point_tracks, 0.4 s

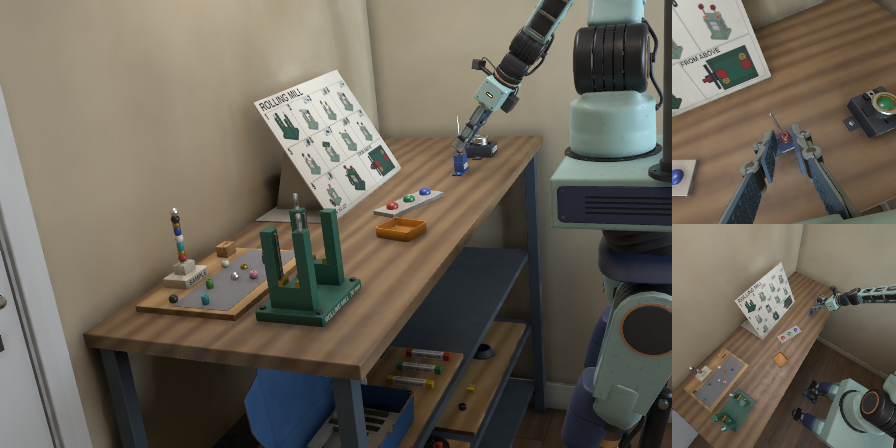R 309 -202 1888, -42 69 59, 55 -33 77, 23. Base. Camera 516, -12 -94 -31
0: (489.3, 100.8, 1.817)
1: (459.0, 141.8, 1.871)
2: (466.5, 137.4, 1.905)
base: (0.000, 0.000, 0.000)

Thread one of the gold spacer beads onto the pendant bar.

0: (499.3, 91.2, 1.770)
1: (467.3, 133.9, 1.820)
2: (474.0, 129.6, 1.854)
